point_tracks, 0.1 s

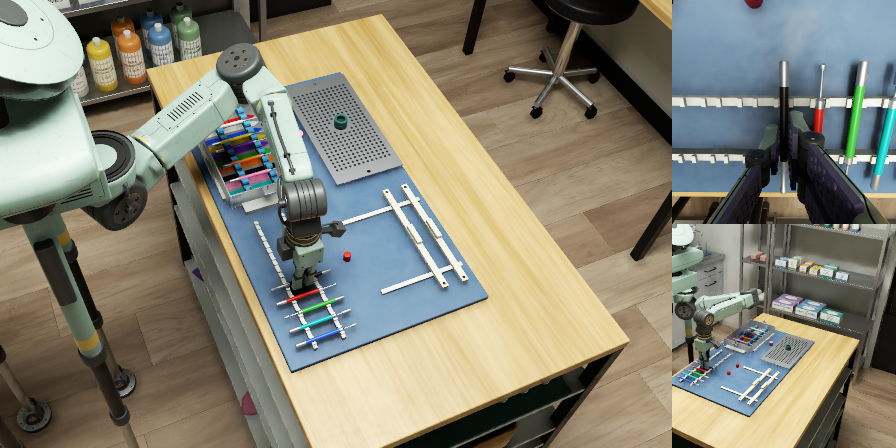R -70 107 1486, -6 61 79, 41 74 -53, 6. Base. Camera 1289, 6 -61 -79
0: (301.7, 241.0, 1.391)
1: (297.8, 271.0, 1.493)
2: (302.9, 281.2, 1.479)
base: (0.000, 0.000, 0.000)

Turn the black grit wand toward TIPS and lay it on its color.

0: (300.1, 225.7, 1.373)
1: (296.3, 258.5, 1.473)
2: (301.2, 265.8, 1.463)
